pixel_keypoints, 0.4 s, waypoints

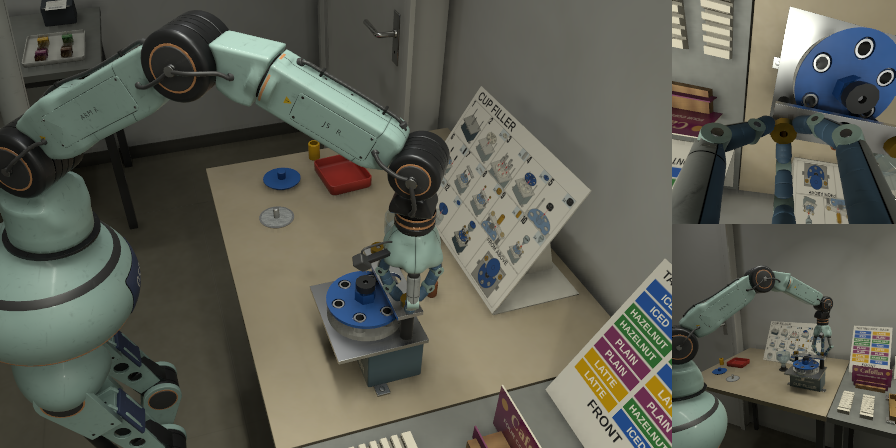R 117 118 1035, 2 78 62, 2 -62 78, 21, tips 0 -19 145, 16 9 146, -16 9 146. Base. Camera 1727, -2 -78 -62

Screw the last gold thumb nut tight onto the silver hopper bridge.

R575526504575619510568604497t500515493i482489489m518489490
